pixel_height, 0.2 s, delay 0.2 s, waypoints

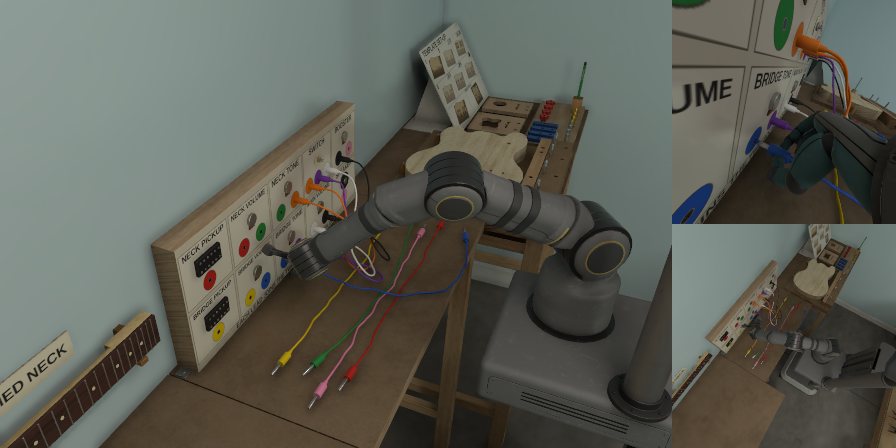R -92 763 1036, -36 86 36, 44 -18 88, 4, tips 15 26 91, 15 47 92, 6 38 52. Base. Camera 797, -1 53 84, 100 2 0

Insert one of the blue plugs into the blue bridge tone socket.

R294264033502499505496t503521488i505481485m500499501 B500500500
